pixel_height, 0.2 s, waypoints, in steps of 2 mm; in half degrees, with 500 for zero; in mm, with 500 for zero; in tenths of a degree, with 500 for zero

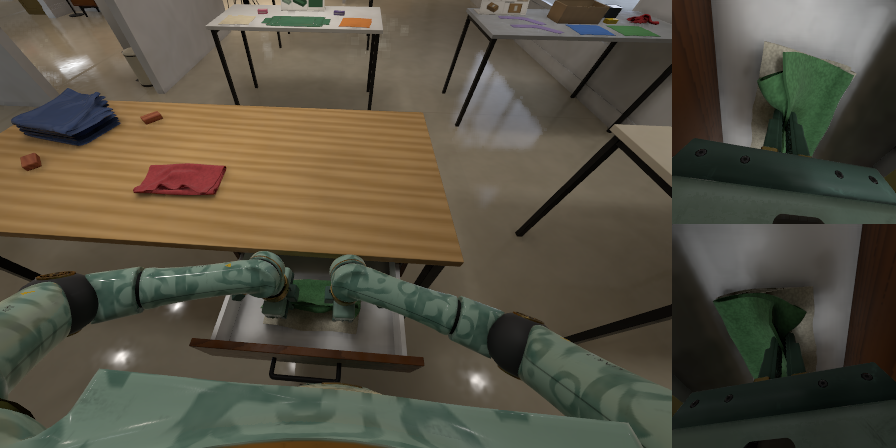R 10 659 218, -9 99 5, -3 5 -100, 8. L -127 657 225, 11 99 5, 7 -6 100, 7. Base. Camera 1420, 0 80 60, 100 0 0

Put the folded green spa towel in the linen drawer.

R339307379500500499498 L288304379499500501498 B500500500
